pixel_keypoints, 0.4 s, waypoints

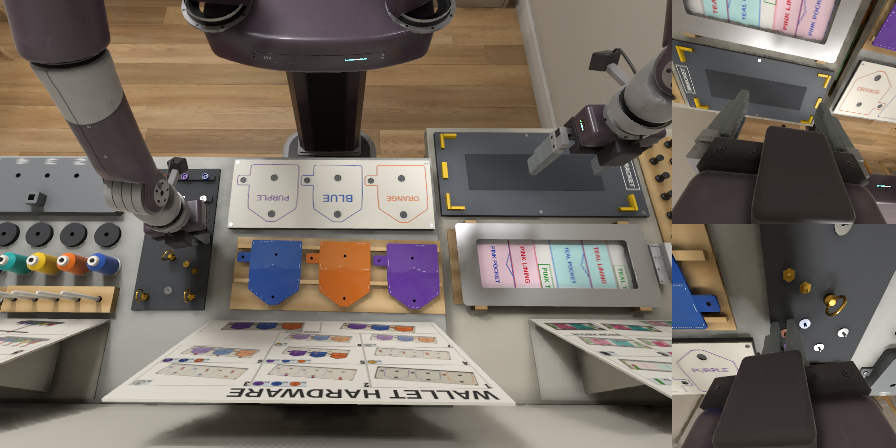R -270 24 689, 1 32 95, -99 16 -4, 10. L 375 -96 563, 0 32 95, -100 -1 1, 94. Base. Camera 682, 0 -32 -95

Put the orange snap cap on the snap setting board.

R336486500369515499359517500 L787344500694410500764410500 B500500500
